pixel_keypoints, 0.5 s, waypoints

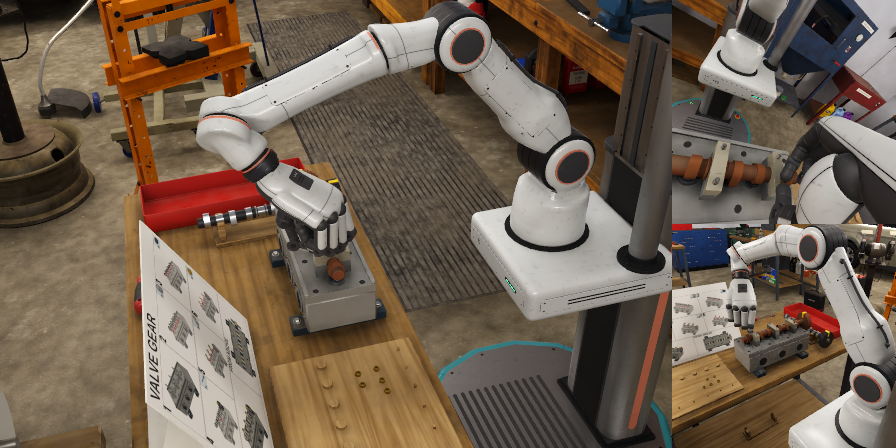R -31 54 1360, 5 83 55, 97 8 -21, 0, tips 24 54 154, 26 80 157, 9 62 105, -14 58 94, -30 56 85. Base. Camera 958, -5 -83 -56

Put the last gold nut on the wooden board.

R478459500478546497488541504t501503498i501495498m500500495r500500495l501500497
